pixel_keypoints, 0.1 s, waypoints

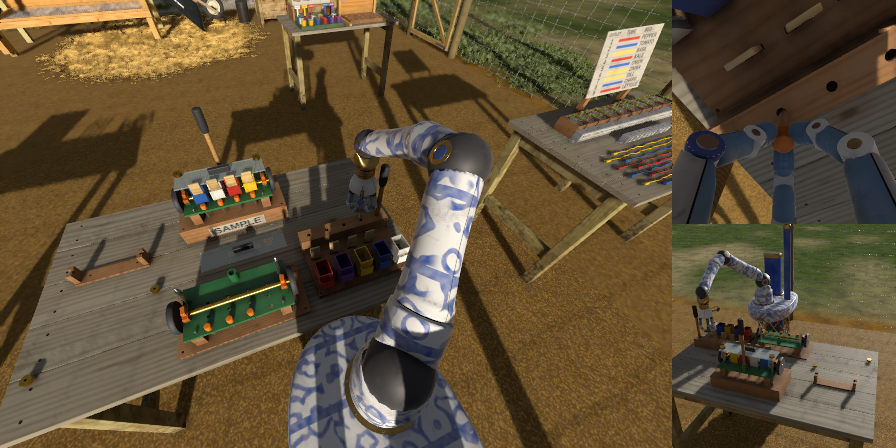R 86 -56 899, 0 64 77, -77 -49 41, 12, tips 0 -15 146, 12 7 146, -12 7 146. Base. Camera 784, 0 -64 -77

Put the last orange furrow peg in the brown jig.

R519438454520481461514478456t500510495i488493493m512493493 B500500500
